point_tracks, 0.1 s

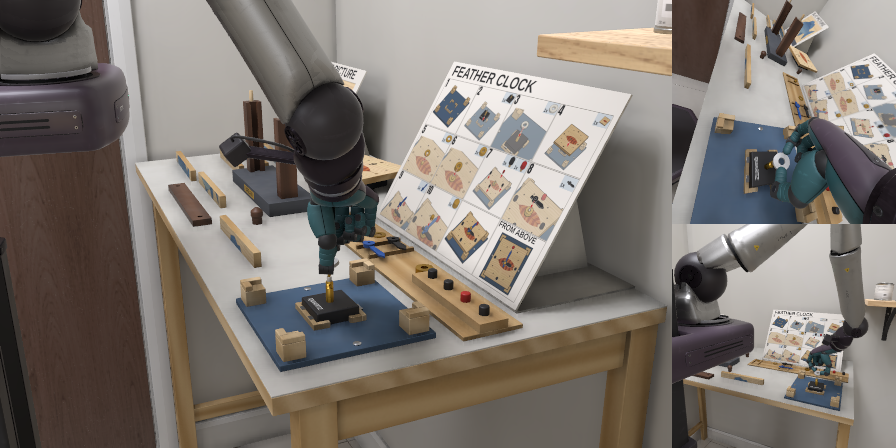R -5 51 893, 2 93 36, 14 -35 92, 12, tips 17 26 107, 18 60 108, 6 45 65, -10 42 57, -22 41 52. Base. Camera 410, -2 -95 -32
0: (328.1, 171.0, 0.850)
1: (328.7, 270.2, 0.878)
2: (332.6, 259.6, 0.907)
3: (0.017, 0.026, 0.107)
4: (0.018, 0.060, 0.108)
5: (0.006, 0.045, 0.065)
6: (-0.010, 0.042, 0.057)
7: (-0.022, 0.041, 0.052)
base: (0.000, 0.000, 0.000)

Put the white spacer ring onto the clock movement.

0: (337.0, 169.4, 0.856)
1: (329.3, 266.9, 0.885)
2: (331.7, 261.1, 0.904)
3: (0.017, 0.027, 0.105)
4: (0.019, 0.055, 0.106)
7: (-0.021, 0.040, 0.053)
